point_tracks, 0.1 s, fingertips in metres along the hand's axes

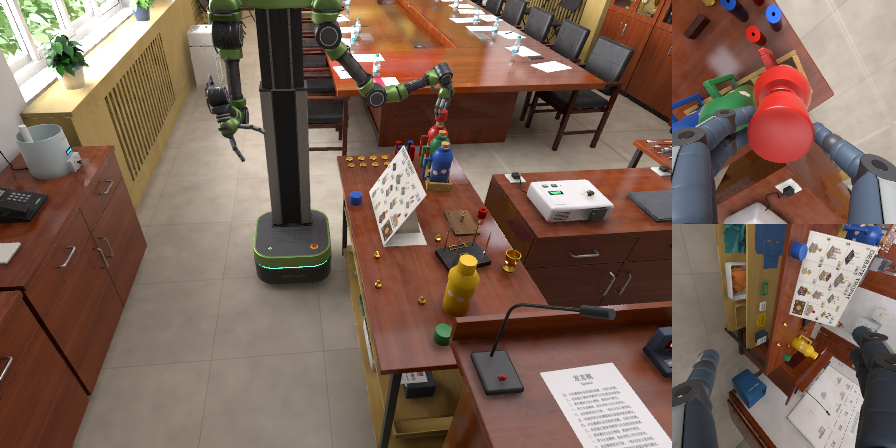R -355 -335 1799, 77 60 23, 63 -75 -17, 126, tips 0 -75 146, 12 74 147, -12 74 147. L 561 -591 2243, -2 79 61, 61 -48 64, 51, tips 0 33 144, 12 -35 146, -12 -35 147. Base. Camera 1217, 1 -78 -62
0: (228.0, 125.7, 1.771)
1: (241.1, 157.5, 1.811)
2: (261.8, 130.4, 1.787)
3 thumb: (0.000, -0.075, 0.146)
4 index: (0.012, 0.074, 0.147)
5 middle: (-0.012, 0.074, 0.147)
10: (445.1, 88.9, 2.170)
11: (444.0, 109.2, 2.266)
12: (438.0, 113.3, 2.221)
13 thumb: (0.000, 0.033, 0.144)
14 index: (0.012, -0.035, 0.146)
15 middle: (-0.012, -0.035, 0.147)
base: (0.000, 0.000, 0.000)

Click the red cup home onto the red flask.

0: (228.0, 125.6, 1.771)
1: (241.1, 157.4, 1.811)
2: (261.8, 130.4, 1.787)
10: (444.3, 91.5, 2.177)
11: (442.8, 112.1, 2.267)
12: (438.0, 115.4, 2.232)
13 thumb: (0.000, 0.002, 0.134)
14 index: (0.012, -0.006, 0.138)
15 middle: (-0.012, -0.006, 0.138)
